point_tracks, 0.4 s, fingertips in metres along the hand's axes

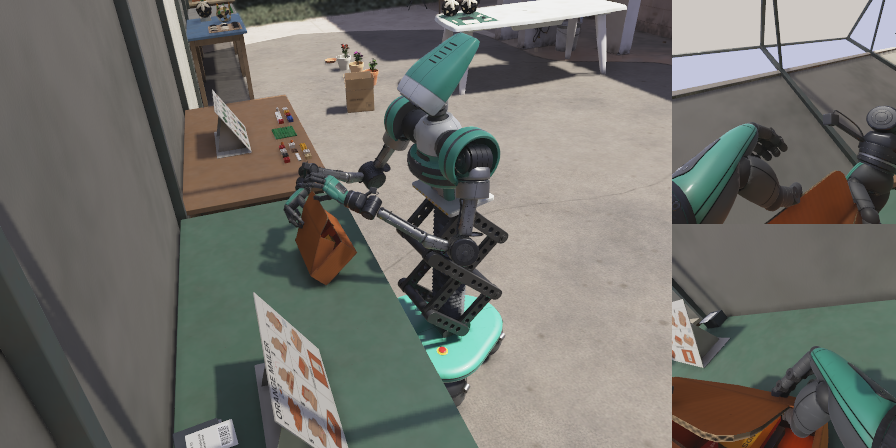R -125 -3 1872, 39 86 -32, -92 35 -16, 1, tips 1 31 120, 23 44 123, 7 51 128, -10 43 56, -22 42 51. L -79 -116 1772, -81 17 55, 41 85 34, 50, tips 18 -19 124, 21 -84 125, 4 -83 125, -12 -84 121, -27 -86 110. Base. Camera 1122, -8 -85 -53
0: (288.6, 194.2, 1.911)
1: (303.3, 221.1, 1.873)
2: (297.8, 223.2, 1.870)
3 thumb: (0.001, 0.031, 0.120)
4 index: (0.023, 0.044, 0.123)
5 middle: (0.007, 0.051, 0.128)
6 ring: (-0.010, 0.043, 0.056)
7 little: (-0.022, 0.042, 0.051)
10: (340.6, 181.6, 1.706)
11: (316.2, 198.1, 1.784)
12: (307.6, 180.3, 1.760)
13 thumb: (0.018, -0.019, 0.124)
14 index: (0.021, -0.084, 0.125)
15 middle: (0.004, -0.083, 0.125)
16 ring: (-0.012, -0.084, 0.121)
17 little: (-0.027, -0.086, 0.110)
base: (0.000, 0.000, 0.000)

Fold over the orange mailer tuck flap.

0: (288.8, 193.1, 1.907)
1: (303.6, 219.9, 1.869)
2: (298.5, 221.9, 1.866)
3 thumb: (0.016, 0.053, 0.114)
4 index: (0.018, 0.031, 0.117)
5 middle: (0.004, 0.030, 0.114)
6 ring: (-0.011, 0.043, 0.056)
7 little: (-0.021, 0.041, 0.052)
10: (340.6, 192.5, 1.731)
11: (318.7, 212.3, 1.815)
12: (306.1, 186.8, 1.781)
13 thumb: (0.016, 0.014, 0.120)
16 ring: (-0.013, -0.084, 0.122)
